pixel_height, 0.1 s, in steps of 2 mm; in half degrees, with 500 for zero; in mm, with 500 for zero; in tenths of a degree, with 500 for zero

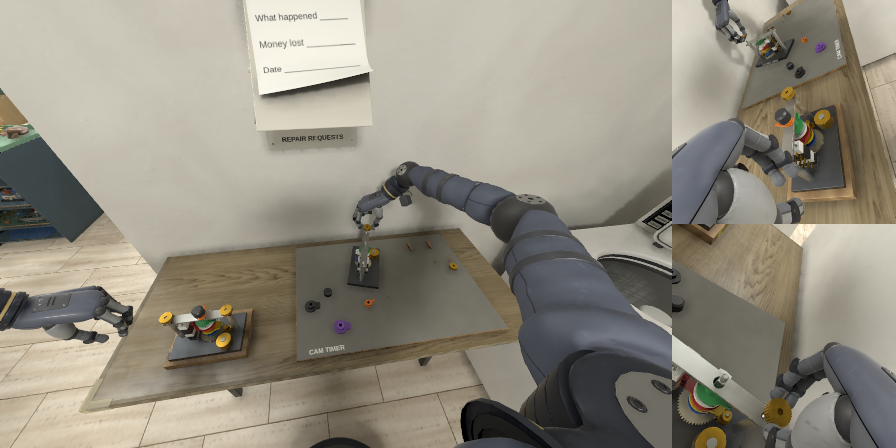R 108 509 585, 1 100 -1, -100 1 8, 21, tips 15 28 124, 24 64 126, 7 64 125, -10 43 56, -22 42 51. L -460 467 205, 6 100 3, -85 7 -53, 18, tips 15 -30 124, 24 -63 126, 6 -63 125, -10 -40 66, -21 -39 60. Base. Camera 1511, 0 65 76, 100 0 0

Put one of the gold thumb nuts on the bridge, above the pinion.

R366227499500500500485t501510497i499495499m500495498r500500500l500500500 L111332522500500500501t500500500i500500500m500499500r500500500l500500500 B500500500
